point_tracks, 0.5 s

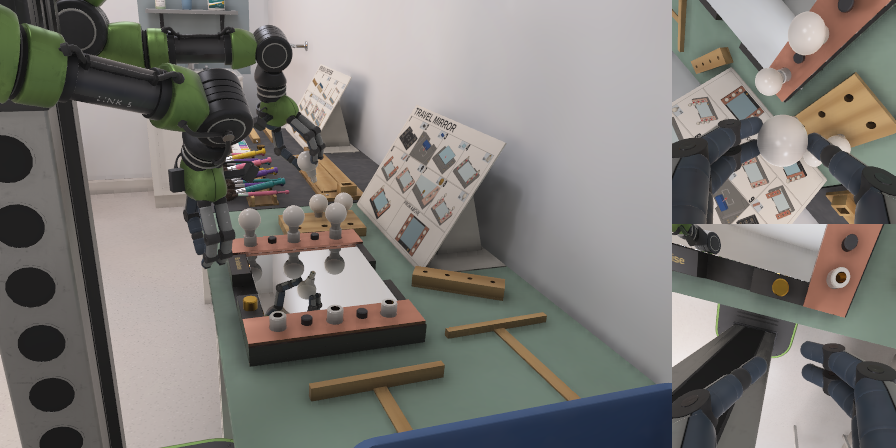R -193 40 838, -2 93 37, 58 31 -75, 31, tips 0 -24 145, 12 23 146, -12 23 146. L -63 -138 1187, 50 84 22, -69 24 68, 38, tips 0 28 145, 12 -27 147, -12 -27 146. Base. Camera 505, 3 -93 -37
0: (200.8, 173.0, 0.794)
1: (199.4, 244.3, 0.857)
2: (213.3, 256.0, 0.819)
3: (0.000, -0.024, 0.145)
4: (0.012, 0.023, 0.146)
5: (-0.012, 0.023, 0.146)
10: (275.6, 108.3, 1.160)
11: (296.5, 162.4, 1.206)
12: (314.4, 153.8, 1.167)
13: (0.000, 0.028, 0.145)
14: (0.012, -0.027, 0.147)
15: (-0.012, -0.027, 0.146)
base: (0.000, 0.000, 0.000)

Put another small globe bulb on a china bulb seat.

0: (201.4, 172.8, 0.794)
1: (200.0, 244.1, 0.857)
2: (213.8, 255.8, 0.820)
4: (0.012, 0.024, 0.146)
10: (296.1, 126.8, 1.036)
11: (325.6, 185.4, 1.058)
12: (342.3, 173.7, 1.036)
13: (0.000, 0.019, 0.143)
14: (0.012, -0.019, 0.145)
15: (-0.012, -0.020, 0.145)
